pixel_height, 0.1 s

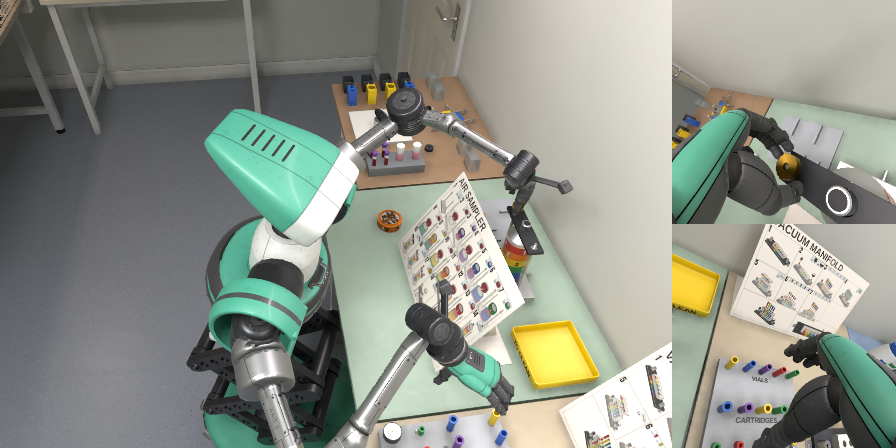R 266 940 480, 0 100 0, 97 0 -25, 96, tips 15 -12 123, 21 106 124, 4 106 125, -13 107 122, -28 104 102. L 486 966 1000, 0 100 0, -50 0 -87, 34, tips 15 -22 124, 24 -72 125, 7 -71 125, -10 -40 66, -22 -39 59. Base. Camera 1188, 1 72 69, 100 -2 0

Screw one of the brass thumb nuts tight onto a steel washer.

R469386248 L517204221500476501501t500500500i500500500m500500500r500500500l500499500 B500500500
